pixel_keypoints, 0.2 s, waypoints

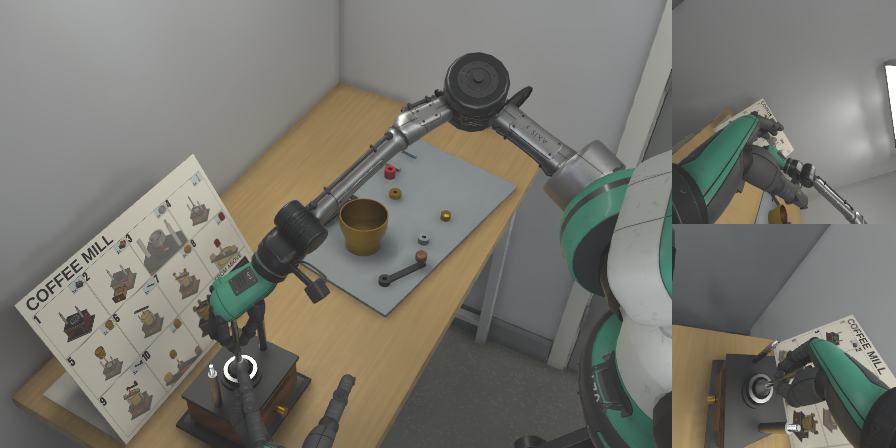R -153 182 1148, -8 73 68, -89 25 -37, 0, tips 15 39 124, 24 54 125, 6 53 125, -10 42 56, -22 42 50. L -46 181 828, 6 -80 60, 99 -3 -14, 96, tips 15 12 123, 21 -106 124, 4 -106 125, -13 -107 122, -28 -104 102. Base. Camera 1096, 0 -73 -69

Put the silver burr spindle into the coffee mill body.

R401599503407672502397677504t501511496i499495498m500496497r500500500l501500500 L448881500509738500409738500 B500500500
